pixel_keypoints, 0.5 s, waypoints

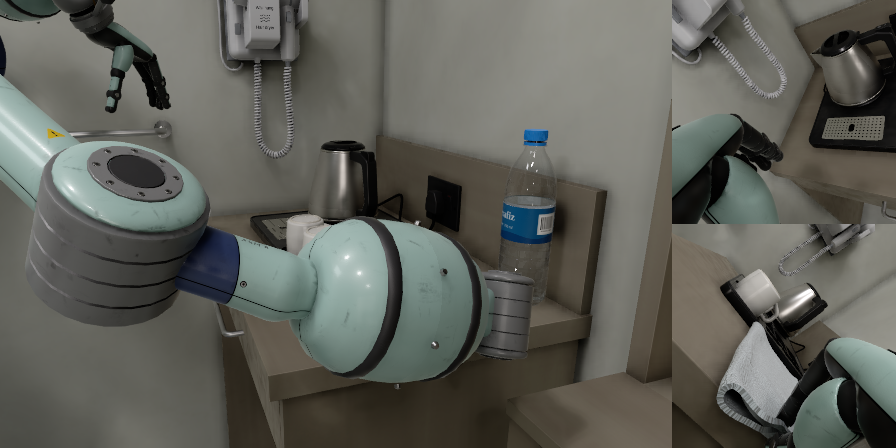R 143 140 668, 22 65 73, -29 -67 68, 0, tips 15 34 125, 16 52 126, 7 43 74, -10 40 66. L -338 -206 891, 0 96 27, -44 25 -86, 96, tips 15 12 123, 21 -106 124, 4 -106 125, -13 -107 122. Camera 1135, 0 -96 -27

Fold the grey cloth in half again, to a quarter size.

R601544501t501516495i502486495m500500494r500500494 L296209500
